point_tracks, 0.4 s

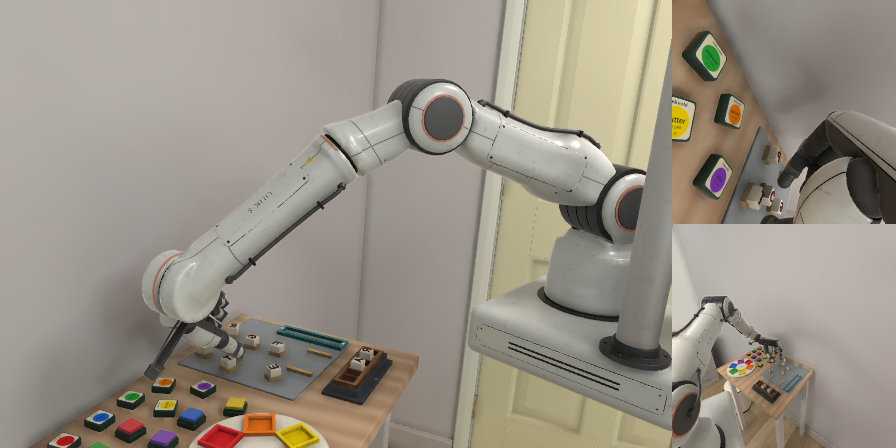R -200 216 1023, 45 56 70, -74 -20 64, 21, tips 22 37 177, 22 97 178, 9 62 105, -14 57 94, -30 55 85. Base. Camera 1326, 6 -97 -24
0: (181.1, 313.7, 0.939)
1: (231.0, 347.2, 1.010)
2: (217.0, 339.6, 1.036)
3: (0.022, 0.037, 0.177)
4: (0.022, 0.097, 0.178)
5: (0.009, 0.062, 0.105)
6: (-0.014, 0.057, 0.094)
7: (-0.030, 0.055, 0.085)
base: (0.000, 0.000, 0.000)

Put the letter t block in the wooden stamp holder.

0: (181.4, 326.7, 0.944)
1: (228.6, 357.9, 1.019)
2: (219.1, 352.5, 1.037)
3: (0.022, 0.044, 0.176)
4: (0.022, 0.088, 0.177)
5: (0.009, 0.062, 0.104)
6: (-0.014, 0.057, 0.092)
7: (-0.030, 0.056, 0.083)
